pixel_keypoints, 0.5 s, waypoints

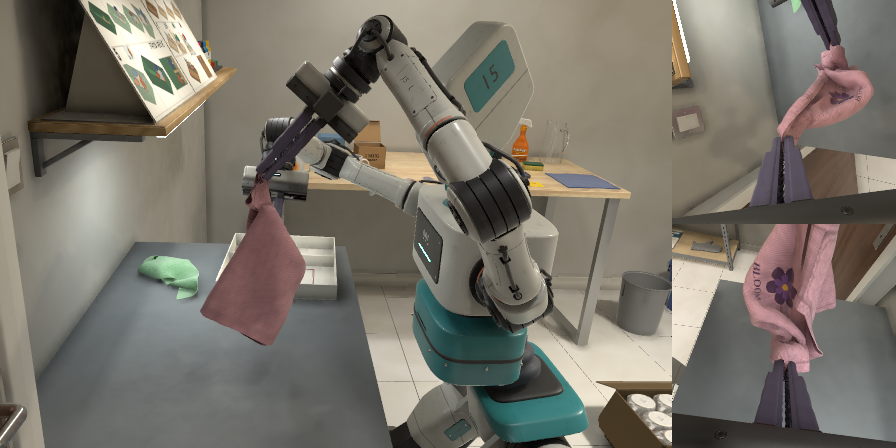R -133 52 1108, -8 94 -33, -99 -11 -7, 4. L -108 -86 896, -68 70 21, 73 63 26, 3. Base. Camera 632, 5 -94 -33

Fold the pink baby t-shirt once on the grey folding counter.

R434470495438555483423554483 L486322504439413503426394502 B499500500
